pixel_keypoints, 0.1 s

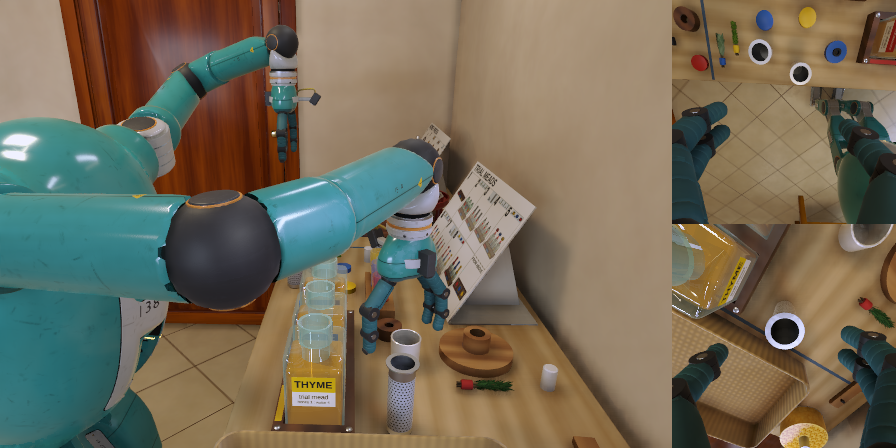R 95 150 673, 0 94 33, 83 -19 53, 102, tips 0 -60 145, 12 59 147, -12 58 147. L -117 -172 1106, 0 94 33, -3 33 -94, 101, tips 0 60 146, 12 -58 147, -12 -58 147. Base. Camera 544, 0 -94 -34

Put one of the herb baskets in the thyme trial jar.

R569543502531681500597640503t500499500i500500500m500500500 L447310500446396497452381503t500501500i500499500m500499500 B500500500
